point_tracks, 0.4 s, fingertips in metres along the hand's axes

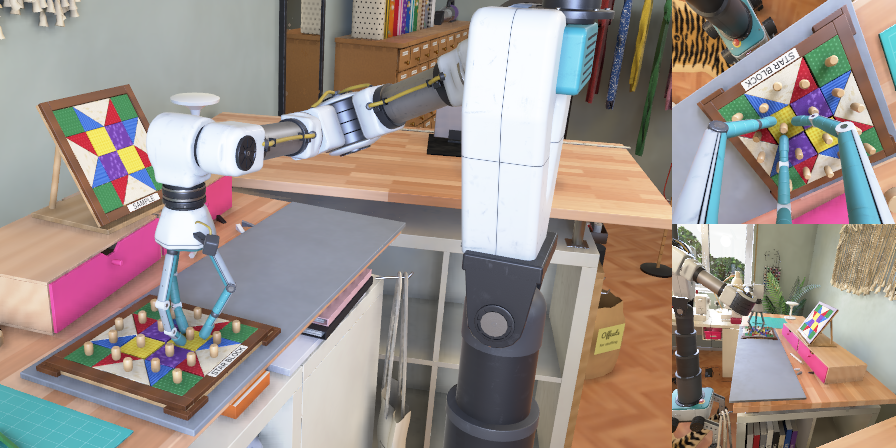R -219 162 1055, -4 93 35, -99 0 -11, 26, tips 0 -20 199, 17 10 199, -17 10 199. Base. Camera 572, 4 -93 -36
0: (185.8, 257.4, 1.013)
1: (204.4, 330.7, 1.058)
2: (172.9, 331.1, 1.053)
3 thumb: (0.000, -0.020, 0.199)
4 index: (0.017, 0.010, 0.199)
5 middle: (-0.017, 0.010, 0.199)
base: (0.000, 0.000, 0.000)

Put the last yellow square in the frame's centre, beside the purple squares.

0: (185.5, 230.0, 0.997)
1: (204.9, 305.6, 1.042)
2: (171.9, 306.0, 1.037)
4 index: (0.017, 0.010, 0.200)
